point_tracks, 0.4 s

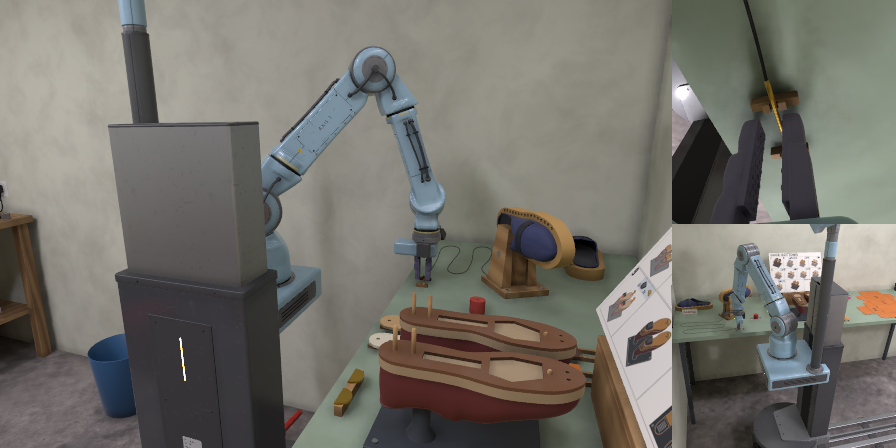R 226 128 1136, 3 97 24, 93 7 -36, 14. Base. Camera 1222, -2 -97 -24
0: (425.5, 227.8, 1.106)
1: (417.8, 273.0, 1.142)
2: (431.3, 274.4, 1.129)
base: (0.000, 0.000, 0.000)

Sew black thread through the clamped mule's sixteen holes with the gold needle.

0: (425.4, 228.8, 1.109)
1: (417.6, 273.8, 1.144)
2: (431.1, 275.3, 1.132)
